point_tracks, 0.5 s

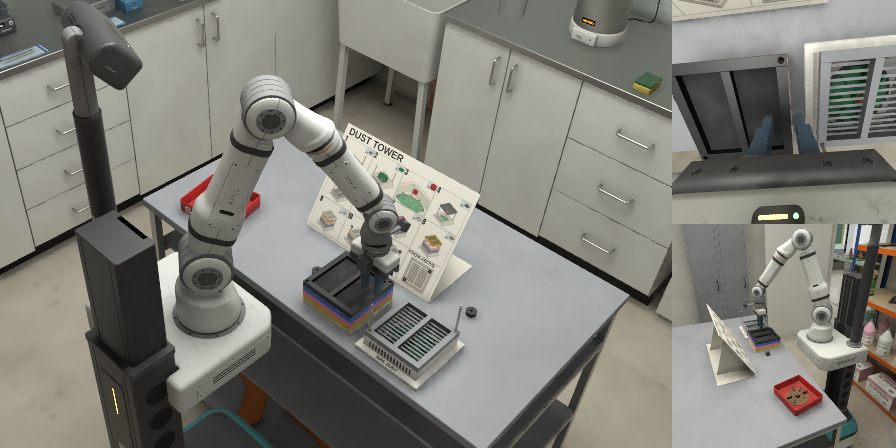R 82 147 1881, -6 76 65, 73 47 -49, 26. Base. Camera 2283, 6 -76 -65
0: (374.6, 247.6, 1.803)
1: (362.7, 280.6, 1.892)
2: (377.6, 290.7, 1.870)
base: (0.000, 0.000, 0.000)

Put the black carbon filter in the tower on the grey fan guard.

0: (352.7, 233.0, 1.836)
1: (341.9, 266.0, 1.925)
2: (356.3, 275.7, 1.903)
